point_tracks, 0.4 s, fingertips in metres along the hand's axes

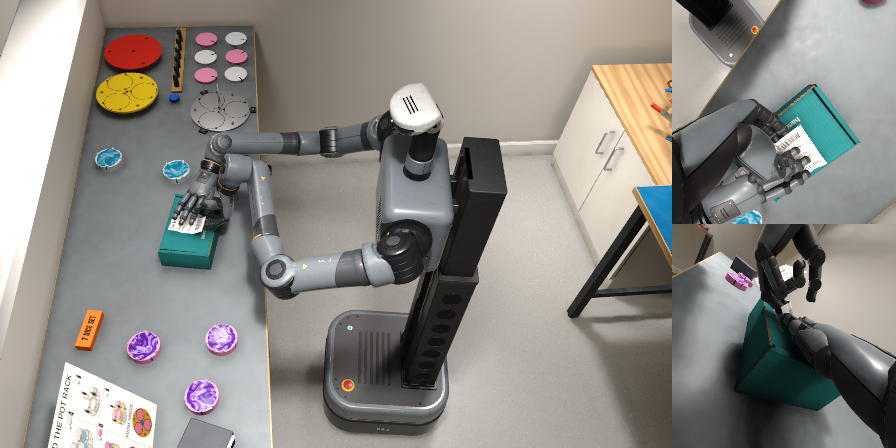R -415 -29 1946, -19 85 49, -32 42 -85, 30, tips 60 102 74, 33 144 95, 6 153 101, -22 144 96. L -392 -21 1823, -87 27 40, -48 -62 -62, 29, tips 16 -25 122, 26 -70 126, 6 -70 127, -13 -40 67. Base. Camera 2408, 5 -62 -79
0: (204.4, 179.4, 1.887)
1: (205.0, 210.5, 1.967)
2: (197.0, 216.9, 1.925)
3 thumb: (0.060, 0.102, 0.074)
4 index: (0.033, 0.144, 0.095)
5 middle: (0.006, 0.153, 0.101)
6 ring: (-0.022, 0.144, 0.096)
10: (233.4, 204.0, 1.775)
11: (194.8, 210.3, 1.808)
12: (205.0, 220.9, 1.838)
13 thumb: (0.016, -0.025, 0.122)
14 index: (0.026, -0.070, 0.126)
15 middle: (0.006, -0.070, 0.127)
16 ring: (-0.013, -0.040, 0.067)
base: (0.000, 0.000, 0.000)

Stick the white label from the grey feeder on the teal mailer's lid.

0: (204.9, 183.6, 1.895)
1: (205.2, 213.8, 1.974)
2: (199.6, 218.9, 1.946)
3 thumb: (0.060, 0.103, 0.074)
4 index: (0.031, 0.124, 0.112)
5 middle: (0.006, 0.152, 0.102)
6 ring: (-0.022, 0.142, 0.099)
10: (239.1, 197.3, 1.750)
11: (200.5, 204.5, 1.786)
12: (209.7, 214.1, 1.812)
13 thumb: (0.016, -0.024, 0.122)
14 index: (0.025, -0.066, 0.125)
15 middle: (0.006, -0.063, 0.124)
16 ring: (-0.013, -0.041, 0.067)
